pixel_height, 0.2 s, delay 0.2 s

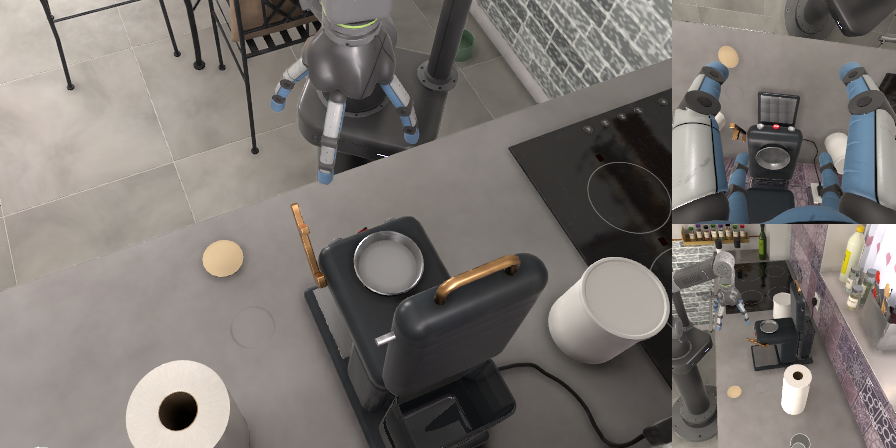R 30 588 459, 0 100 0, 97 0 -26, 150, tips 0 -86 147, 86 0 147, 0 86 147, -86 0 147. Camera 911, 3 88 47, 100 -3 0

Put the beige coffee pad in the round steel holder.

R343117323500500500486t500502500i487500503m500481505r513500503
